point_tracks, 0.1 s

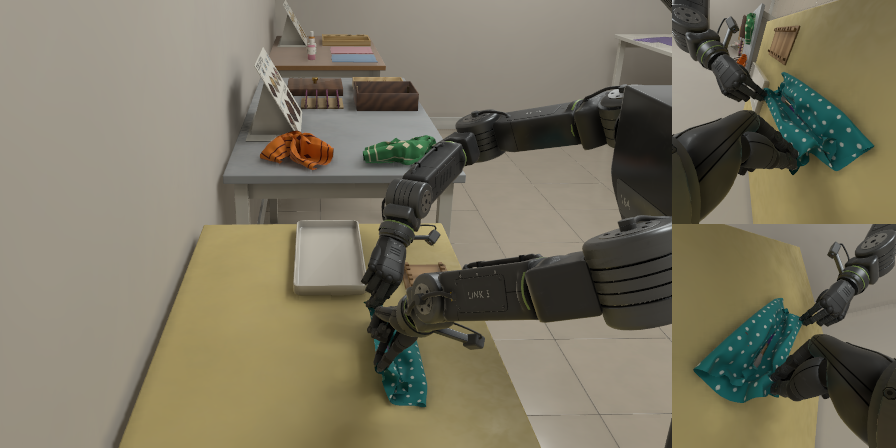R 67 141 1213, -46 82 34, 2 39 -92, 0, tips 12 30 106, 20 39 105, 6 40 106, -9 35 48, -19 35 44. L 73 212 1048, -45 83 32, 4 38 -93, 0, tips 12 -32 106, 21 -39 105, 6 -40 107, -9 -36 48, -19 -34 44. Base. Camera 663, 1 -92 -39
0: (405.4, 247.4, 1.173)
1: (372.2, 298.8, 1.223)
2: (373.0, 304.4, 1.204)
3: (0.012, 0.030, 0.106)
4: (0.020, 0.039, 0.105)
5: (0.006, 0.040, 0.106)
6: (-0.009, 0.035, 0.048)
7: (-0.019, 0.035, 0.044)
10: (420.0, 297.8, 1.010)
11: (382.5, 363.1, 1.039)
12: (381.2, 355.9, 1.058)
13: (0.012, -0.032, 0.106)
14: (0.021, -0.039, 0.105)
15: (0.006, -0.040, 0.107)
16: (-0.009, -0.036, 0.048)
17: (-0.019, -0.034, 0.044)
base: (0.000, 0.000, 0.000)

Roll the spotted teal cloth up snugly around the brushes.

0: (438.2, 256.1, 1.181)
1: (393.7, 301.4, 1.225)
2: (395.0, 307.1, 1.206)
3: (0.013, 0.044, 0.102)
4: (0.019, 0.036, 0.104)
5: (0.005, 0.034, 0.103)
6: (-0.009, 0.036, 0.048)
7: (-0.018, 0.035, 0.044)
10: (458.2, 306.7, 1.019)
11: (408.1, 364.4, 1.045)
12: (406.5, 357.1, 1.064)
13: (0.013, -0.047, 0.102)
14: (0.019, -0.035, 0.103)
15: (0.005, -0.034, 0.103)
16: (-0.009, -0.036, 0.047)
17: (-0.018, -0.034, 0.044)
